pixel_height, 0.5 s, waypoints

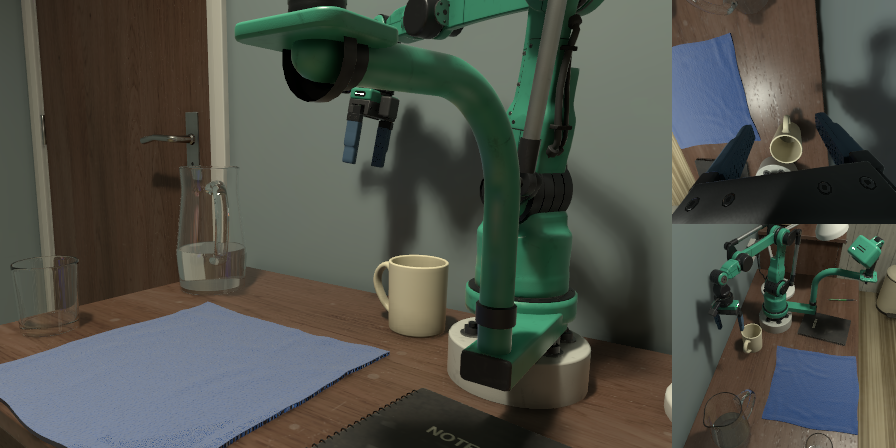R 43 17 769, -16 99 0, 59 10 80, 66. Camera 248, 0 15 99, 100 -1 0

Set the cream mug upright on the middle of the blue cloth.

R391187189515467516481
